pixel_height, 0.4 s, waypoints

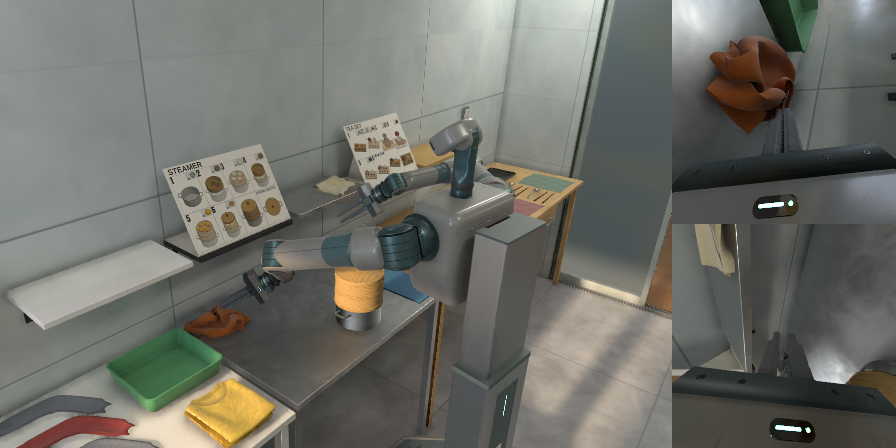R 35 814 1918, -77 61 18, 52 77 -38, 15. L -408 1080 1686, -87 46 -19, -44 -89 -10, 2. Base. Camera 1126, 1 40 92, 100 -1 0

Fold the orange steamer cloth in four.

R341216312 L227296101499504497498 B500500500
